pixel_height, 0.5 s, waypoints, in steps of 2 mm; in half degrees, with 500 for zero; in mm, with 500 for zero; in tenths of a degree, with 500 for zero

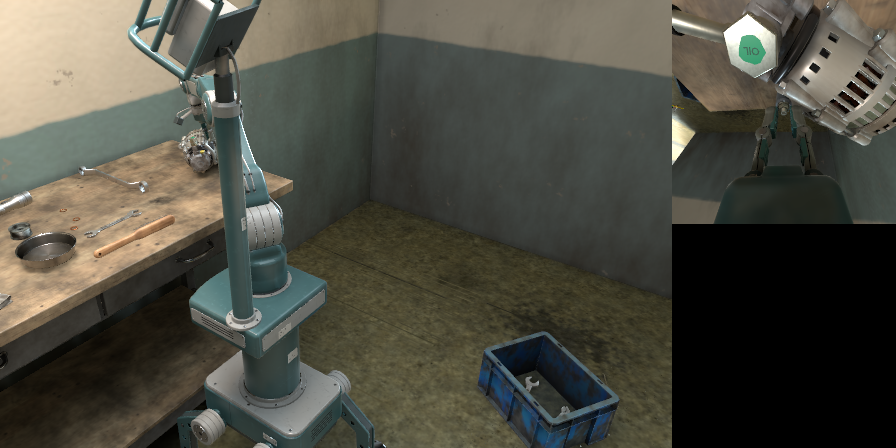R -433 714 1876, 19 98 5, -72 11 68, 13. Base. Camera 1748, 1 49 87, 100 -1 0

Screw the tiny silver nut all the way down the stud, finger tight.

R209136517495476500500 B500500500
